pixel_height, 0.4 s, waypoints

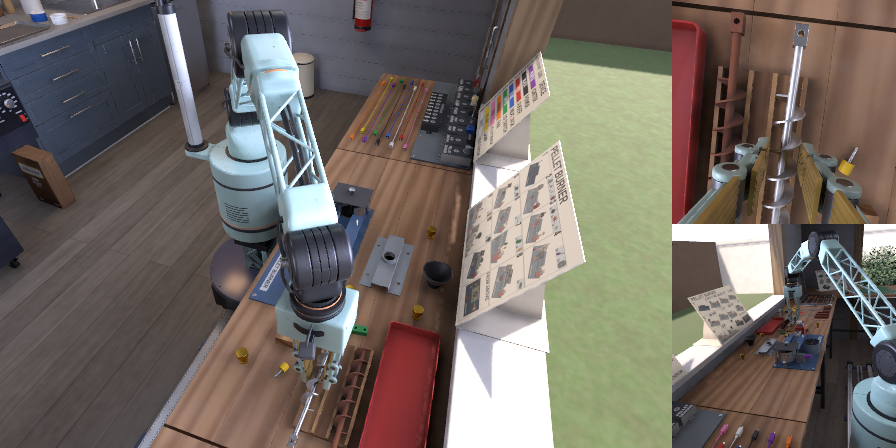R -11 754 395, 0 100 0, -95 0 33, 33. Base. Camera 823, 2 66 75, 100 -3 0

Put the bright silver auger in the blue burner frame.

R324291144500500500467 B500500500
